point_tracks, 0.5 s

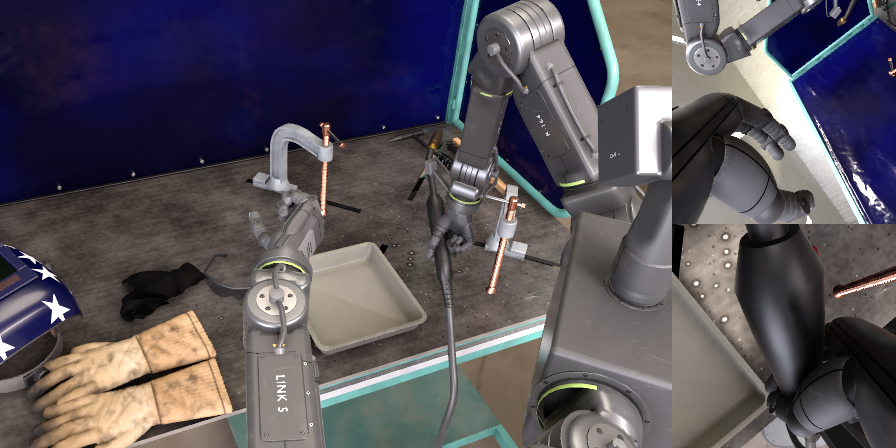R 184 58 1342, -60 79 14, 56 29 77, 0, tips 13 35 101, 19 43 103, 8 48 104, -8 36 47, -18 35 43. L -80 -18 885, -56 -50 66, -83 42 -38, 35, tips 13 -16 104, 20 -64 105, 5 -63 105, -8 -34 56, -18 -33 50. Camera 1913, 5 -79 -62
0: (470.5, 203.6, 1.325)
1: (428.8, 251.7, 1.334)
2: (433.5, 254.4, 1.350)
3: (0.013, 0.035, 0.101)
4: (0.019, 0.043, 0.103)
5: (0.008, 0.048, 0.104)
6: (-0.008, 0.036, 0.047)
7: (-0.018, 0.035, 0.043)
10: (323.9, 260.2, 0.806)
11: (252.9, 218.0, 0.874)
12: (290.5, 200.1, 0.895)
13: (0.013, -0.016, 0.104)
14: (0.020, -0.064, 0.105)
15: (0.005, -0.063, 0.105)
16: (-0.008, -0.034, 0.056)
17: (-0.018, -0.033, 0.050)

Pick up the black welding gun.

0: (474.8, 209.4, 1.327)
1: (441.1, 259.2, 1.292)
2: (440.7, 262.0, 1.311)
3: (0.016, 0.054, 0.093)
4: (0.018, 0.035, 0.100)
5: (0.004, 0.032, 0.095)
6: (-0.008, 0.035, 0.047)
7: (-0.018, 0.034, 0.044)
10: (317.5, 289.6, 0.819)
11: (274.1, 202.5, 0.859)
12: (308.6, 209.4, 0.895)
13: (0.013, -0.015, 0.104)
15: (0.005, -0.064, 0.105)
17: (-0.017, -0.033, 0.050)
